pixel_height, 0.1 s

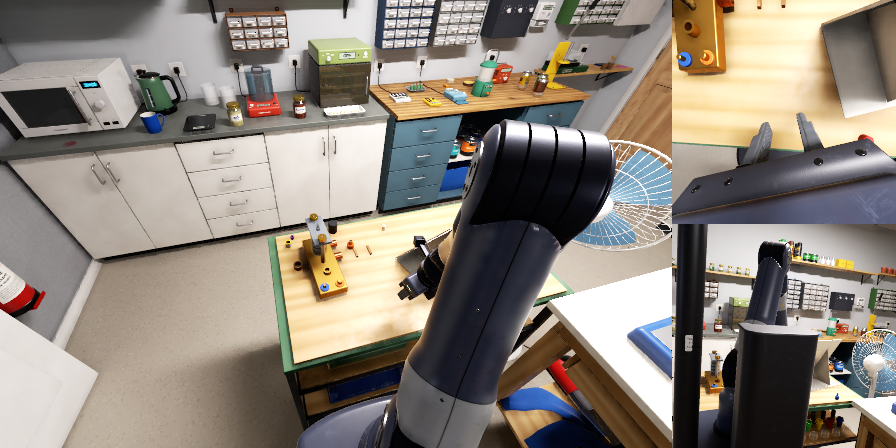R 197 648 435, -18 94 28, 85 0 53, 38. Base. Camera 759, 0 68 73, 100 0 0

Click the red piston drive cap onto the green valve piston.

R424292096504499502500 B500500500
